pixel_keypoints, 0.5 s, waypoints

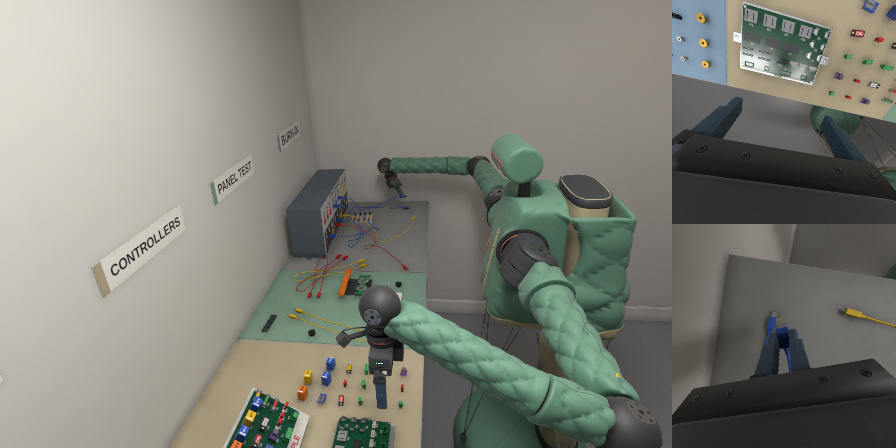R 379 -169 2484, 50 75 42, 20 38 -90, 15. L 111 360 976, 10 91 40, 20 -41 89, 110. Base. Camera 987, -10 -91 -40

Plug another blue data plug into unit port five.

R552417483557440490559440498 L545671500 B500500500
